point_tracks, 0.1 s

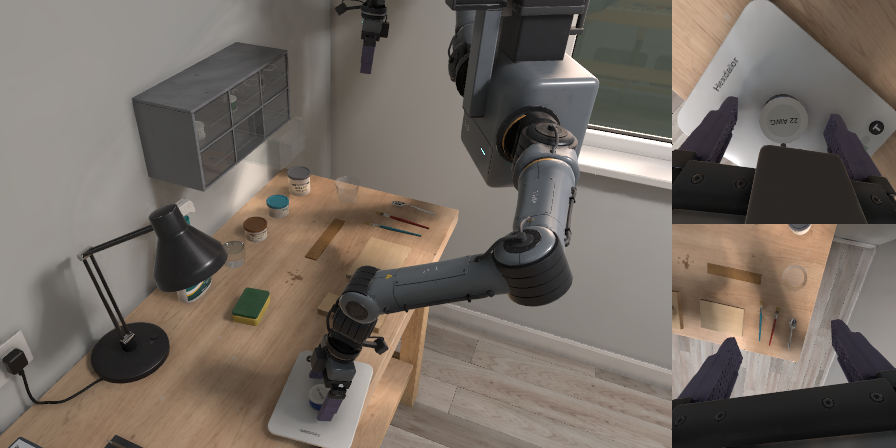R 83 -438 1560, -12 86 50, 5 -49 87, 94. L -30 342 1149, -31 80 51, -19 -58 80, 94. Base. Camera 1872, 0 -81 -58
0: (371.7, 17.5, 1.501)
1: (365.0, 68.4, 1.511)
2: (365.3, 58.0, 1.610)
10: (338.9, 351.5, 1.088)
11: (315.7, 370.5, 1.195)
12: (325.1, 416.4, 1.104)
base: (0.000, 0.000, 0.000)

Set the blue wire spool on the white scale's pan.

0: (371.7, 17.5, 1.501)
1: (365.1, 68.5, 1.511)
2: (365.3, 58.1, 1.610)
10: (345.4, 342.8, 1.077)
11: (321.3, 362.7, 1.184)
12: (331.3, 408.4, 1.093)
